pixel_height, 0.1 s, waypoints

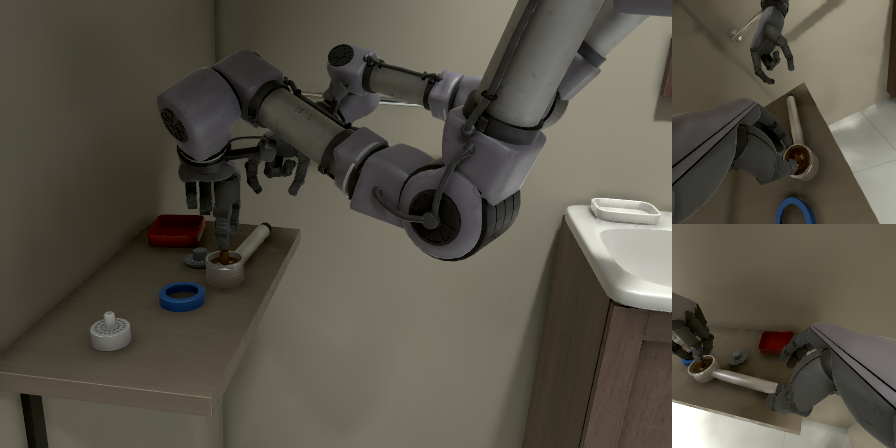R -87 329 1042, -13 79 -60, -98 0 22, 48, tips 15 15 124, 23 78 125, 5 78 125, -11 40 66, -27 38 60. L -140 343 849, 0 100 1, 4 1 -100, 19, tips 15 -29 125, 22 -64 125, 5 -64 125, -11 -40 66, -27 -38 60. Base. Camera 415, 2 35 94, 100 -4 0

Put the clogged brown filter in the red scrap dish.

R274186085500500500501t500500500i500500500m500501500r500500499l500500500 L224246053500500500499t500500500i500499500m500500500r500500500l500500500 B500500500
